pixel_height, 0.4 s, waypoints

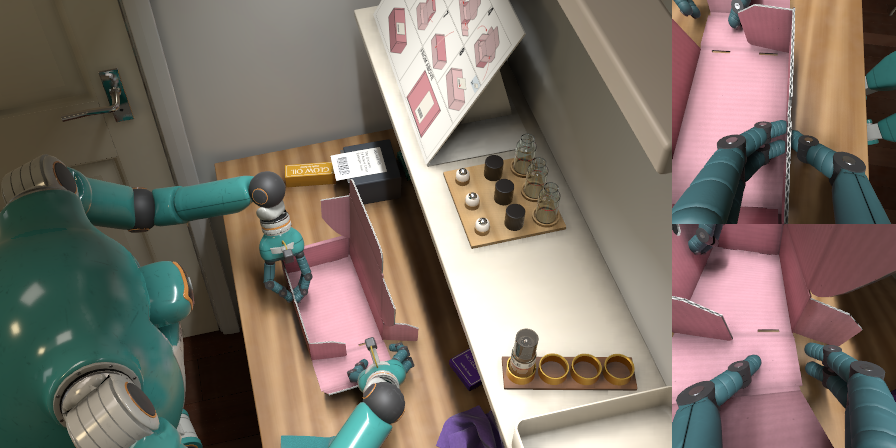R -10 1569 892, -2 67 75, 96 -21 21, 47, tips 0 -34 145, 12 30 147, -12 31 146. L -181 1553 1041, 16 87 -48, -96 1 -29, 0, tips 0 11 144, 12 -3 146, -12 -3 144. Base. Camera 1595, -5 79 62, 100 6 0

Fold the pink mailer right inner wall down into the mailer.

R384358022508499501515t500492500i500508500m500507500 L293294039500500500500t500479489i500517491m500515493 B500500500
